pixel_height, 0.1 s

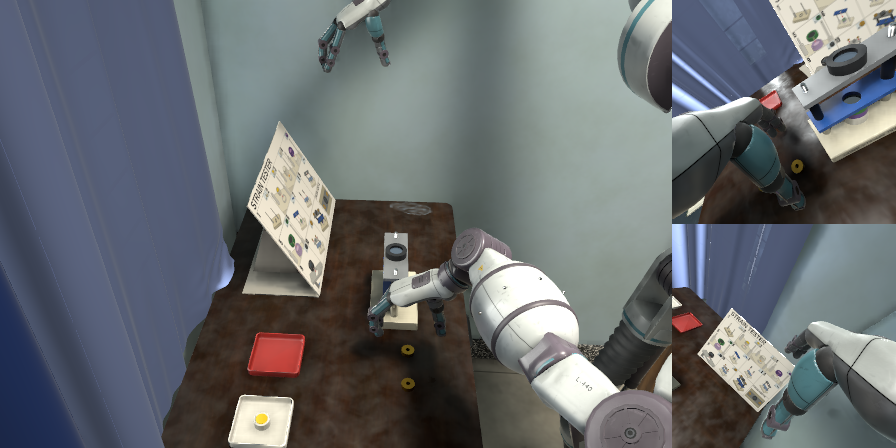R 38 506 1359, 0 100 0, -99 0 -16, 119, tips 21 -14 152, 30 130 154, 6 130 155. L 135 895 859, -2 100 1, 100 2 -9, 109, tips 21 9 153, 34 -121 155, 9 -120 154. Base. Camera 976, -1 59 81, 100 2 0

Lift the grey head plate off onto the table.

R355061470 L408309119500500500483t500490500i500510500m500508500 B500500500
